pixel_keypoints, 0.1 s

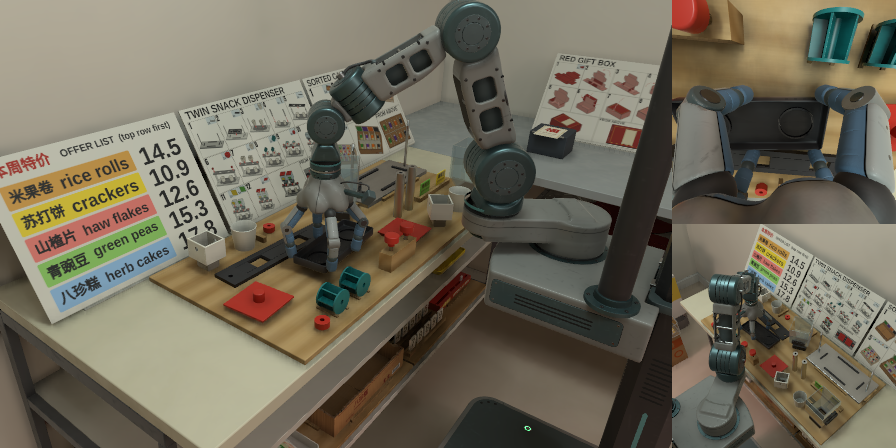R -23 47 1125, -2 89 45, -97 9 -21, 112, tips 0 -65 157, 65 0 158, 0 66 158, -66 0 158. Base. Camera 607, 2 -89 -45

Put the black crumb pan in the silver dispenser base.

R489417481516497481460504484t500522498i465500495m500465495r536500495 B500500500
